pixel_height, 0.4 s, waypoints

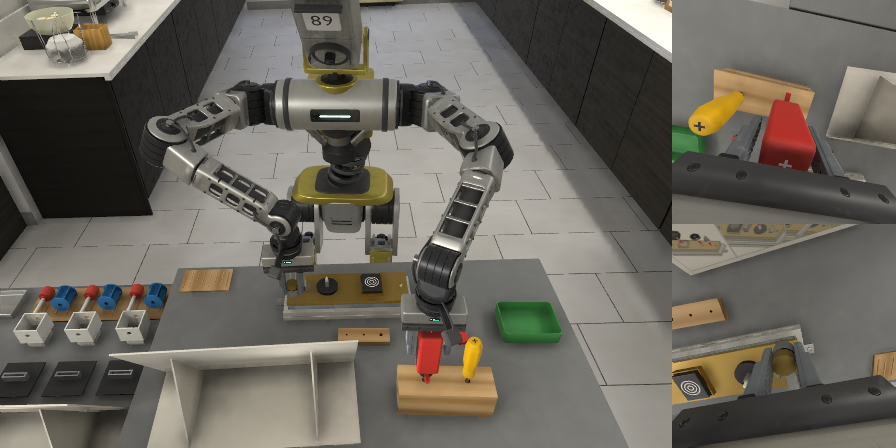R -129 839 815, 0 100 1, -100 0 -3, 27. L 149 775 593, 0 100 1, -100 0 5, 58. Base. Camera 948, -2 62 78, 100 3 0

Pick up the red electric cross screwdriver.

R259316075500499500473 L428345174500500500474 B500500500
